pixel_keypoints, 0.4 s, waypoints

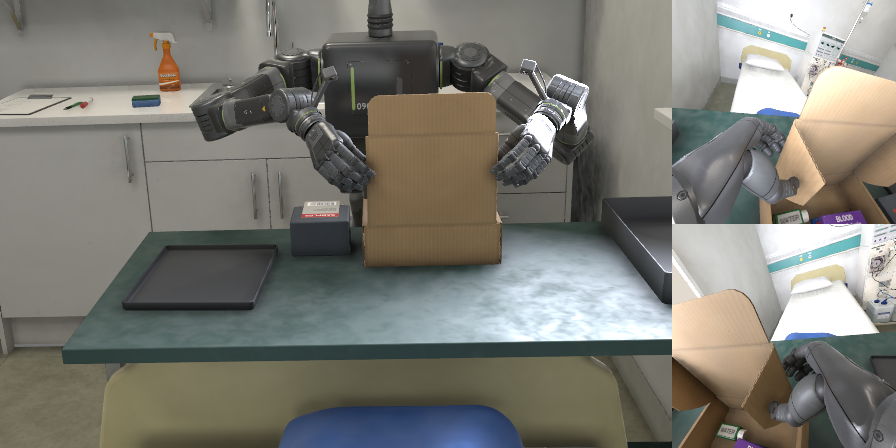R 62 -103 1671, 80 59 8, -14 32 -94, 46, tips 14 16 124, 21 77 126, 4 77 125, -12 77 122, -28 80 109. L 302 -109 1658, -76 63 16, -5 -31 95, 46, tips 14 -16 124, 21 -77 125, 4 -77 125, -12 -78 122, -27 -79 109. Base. Camera 628, -4 -95 -32

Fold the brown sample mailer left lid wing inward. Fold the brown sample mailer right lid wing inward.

R485364497536414495534423505t501511501i500488500m500488500r500488500l500489500 L704353497651408496655418506t501489501i500511500m500511500r500511500l500511500 B500500500
